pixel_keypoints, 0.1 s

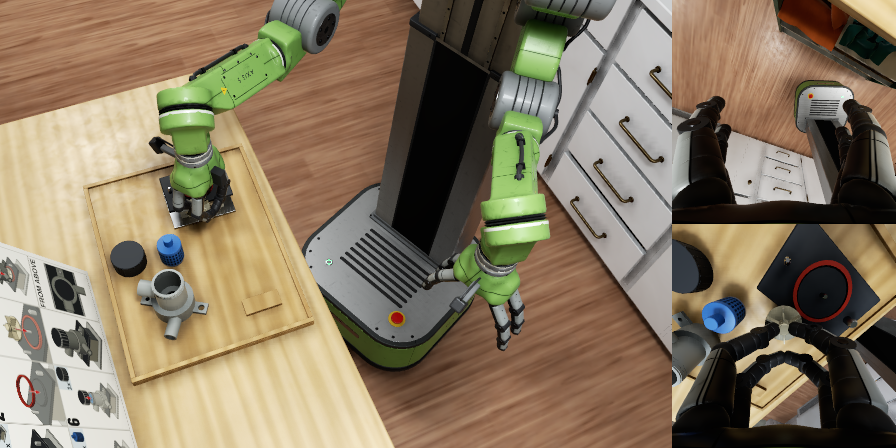R -235 -32 1216, -5 53 84, 47 -73 49, 7, tips 18 -11 145, 18 12 146, -18 5 142, -18 -5 142. L 215 129 1078, -5 53 84, -73 -59 33, 126, tips 18 74 147, 18 -74 147, -18 -74 147, -18 74 147. Base. Camera 1114, 5 -53 -84

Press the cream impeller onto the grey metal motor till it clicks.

R359397489364465491370453488t500523488i500466479m500474483r500526483 L652566500598577500671664500 B500500500
